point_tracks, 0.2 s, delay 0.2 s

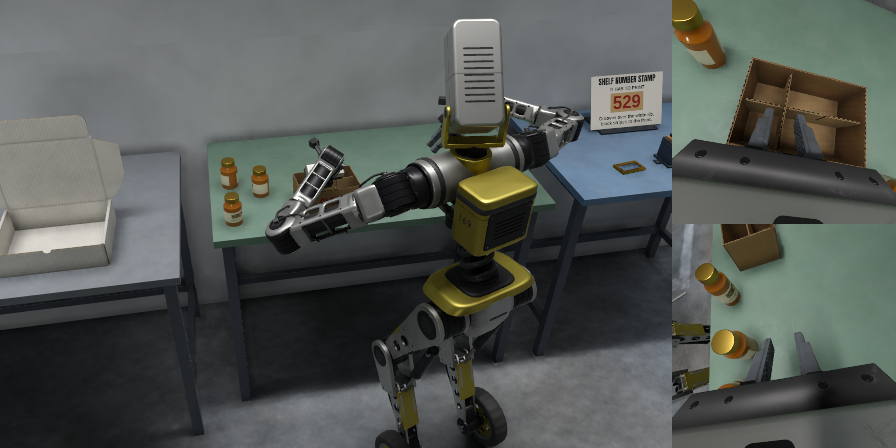R 320 -256 2102, -63 70 34, -23 -58 78, 30. L -53 -132 1991, -19 25 95, 96 -17 23, 30. Base. Camera 1174, 1 -80 -60
0: (457.1, 117.8, 2.062)
1: (434.6, 149.1, 2.083)
2: (429.3, 141.7, 2.122)
10: (324.6, 168.2, 1.877)
11: (325.6, 179.6, 1.997)
12: (310.3, 182.2, 1.985)
base: (0.000, 0.000, 0.000)

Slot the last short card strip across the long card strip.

0: (484.4, 113.3, 2.092)
1: (461.5, 143.9, 2.114)
2: (456.1, 136.7, 2.153)
10: (324.5, 152.0, 1.844)
11: (325.6, 164.7, 1.964)
12: (309.9, 167.1, 1.953)
